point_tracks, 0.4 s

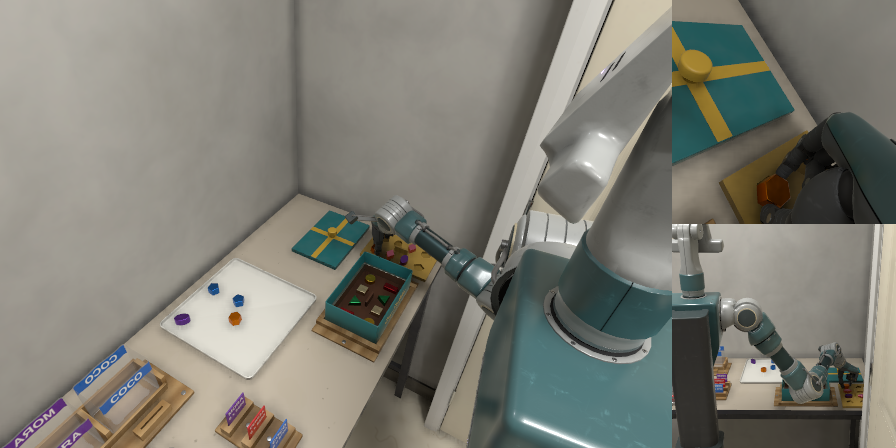R 117 63 1211, -3 78 63, -1 -63 78, 15, tips 15 25 125, 15 65 126, 6 45 65, -10 41 58, -22 41 53. Base. Camera 1628, 4 -78 -63
0: (379.7, 211.7, 1.135)
1: (376.2, 248.9, 1.197)
2: (375.1, 240.8, 1.224)
3: (0.015, 0.025, 0.125)
4: (0.015, 0.065, 0.126)
5: (0.006, 0.045, 0.065)
6: (-0.010, 0.041, 0.058)
7: (-0.022, 0.041, 0.053)
base: (0.000, 0.000, 0.000)

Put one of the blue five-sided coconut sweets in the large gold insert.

0: (369.5, 207.5, 1.124)
1: (367.2, 246.7, 1.181)
2: (364.9, 235.8, 1.217)
3: (0.015, 0.018, 0.125)
4: (0.015, 0.076, 0.126)
5: (0.006, 0.043, 0.069)
6: (-0.010, 0.039, 0.061)
7: (-0.022, 0.040, 0.057)
